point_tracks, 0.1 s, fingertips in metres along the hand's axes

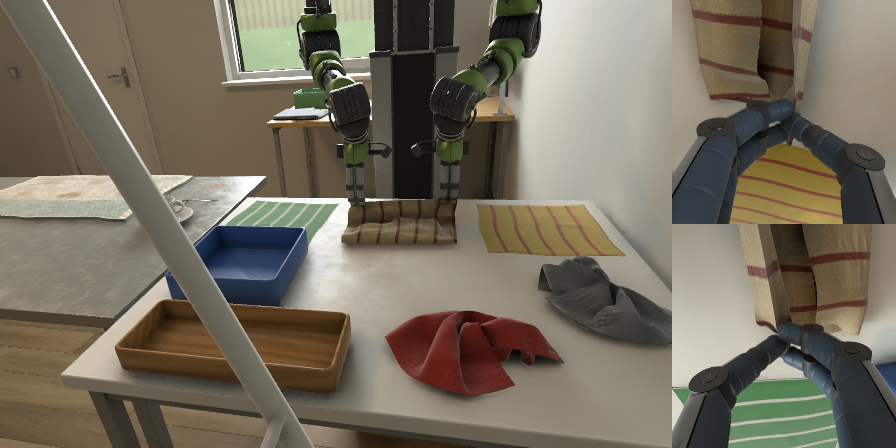R 53 -60 1020, 5 96 28, -19 28 -94, 0, tips 0 -8 146, 12 4 147, -12 5 147. L 261 -61 987, 4 95 29, 18 -30 94, 0, tips 0 8 144, 12 -2 145, -12 -2 145. Base. Camera 451, -7 -90 -42
0: (355.2, 148.4, 0.987)
1: (357.5, 197.5, 1.029)
2: (356.4, 199.3, 1.011)
3 thumb: (0.000, -0.008, 0.146)
4 index: (0.012, 0.004, 0.147)
5 middle: (-0.012, 0.005, 0.147)
10: (448.4, 145.4, 0.952)
11: (446.3, 196.1, 0.996)
12: (446.9, 198.1, 0.977)
13 thumb: (0.000, 0.008, 0.144)
14 index: (0.012, -0.002, 0.145)
15 middle: (-0.012, -0.002, 0.145)
base: (0.000, 0.000, 0.000)

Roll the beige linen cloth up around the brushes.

0: (354.7, 147.8, 0.971)
1: (356.4, 198.2, 1.010)
2: (355.3, 199.8, 0.991)
3 thumb: (0.000, 0.020, 0.129)
4 index: (0.012, -0.018, 0.135)
5 middle: (-0.012, -0.017, 0.135)
10: (448.8, 145.1, 0.937)
11: (447.0, 196.9, 0.979)
12: (447.6, 198.8, 0.960)
13 thumb: (0.000, -0.014, 0.131)
14 index: (0.012, 0.016, 0.136)
15 middle: (-0.012, 0.014, 0.136)
